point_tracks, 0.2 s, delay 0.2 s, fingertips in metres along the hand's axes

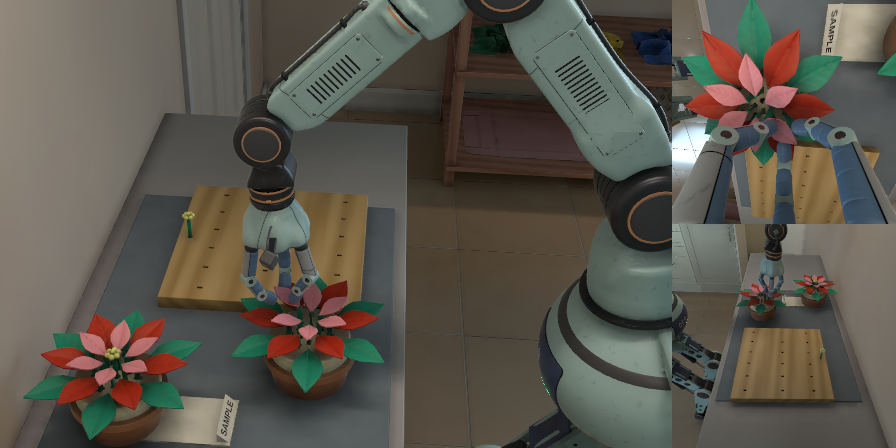R -74 94 1282, 6 84 54, -85 -24 48, 21, tips 0 -17 146, 16 10 146, -16 10 146. Base. Camera 976, 2 -81 -59
0: (274.1, 217.7, 1.218)
1: (294.4, 293.4, 1.273)
2: (270.9, 285.5, 1.292)
3 thumb: (0.000, -0.017, 0.146)
4 index: (0.016, 0.010, 0.146)
5 middle: (-0.016, 0.010, 0.146)
base: (0.000, 0.000, 0.000)

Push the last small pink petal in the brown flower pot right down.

0: (282.1, 223.1, 1.213)
1: (299.6, 298.5, 1.272)
2: (272.5, 287.8, 1.292)
3 thumb: (0.000, -0.022, 0.148)
4 index: (0.018, 0.010, 0.147)
5 middle: (-0.017, 0.010, 0.147)
